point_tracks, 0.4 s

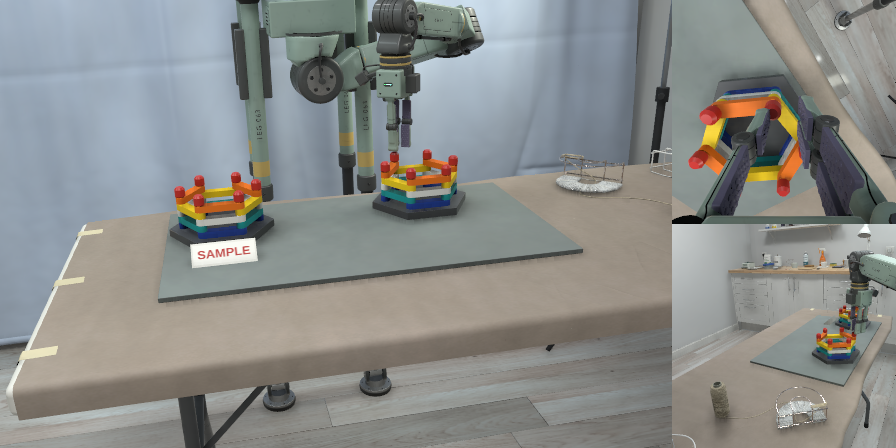R 125 -173 1398, 5 93 35, 43 -34 84, 27. Base. Camera 470, -4 -93 -36
0: (394.9, 80.4, 1.356)
1: (391.6, 141.7, 1.378)
2: (399.7, 136.4, 1.418)
base: (0.000, 0.000, 0.000)

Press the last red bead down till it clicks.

0: (396.0, 86.5, 1.366)
1: (392.7, 147.3, 1.389)
2: (400.8, 141.8, 1.429)
